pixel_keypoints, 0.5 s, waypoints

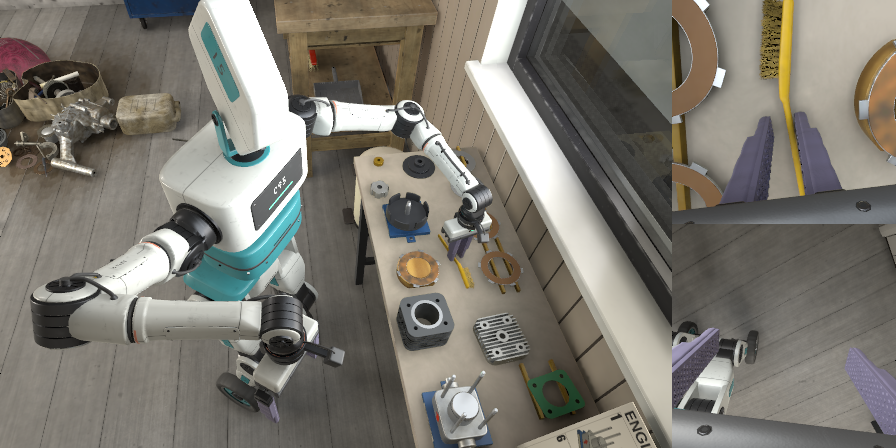R -83 301 885, -1 62 79, -48 69 -55, 128. L 365 93 1422, -1 62 79, -94 27 -23, 22. Base. Camera 1188, 1 -62 -79

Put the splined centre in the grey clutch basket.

R452698500 L618468478596512476622501483 B500500500
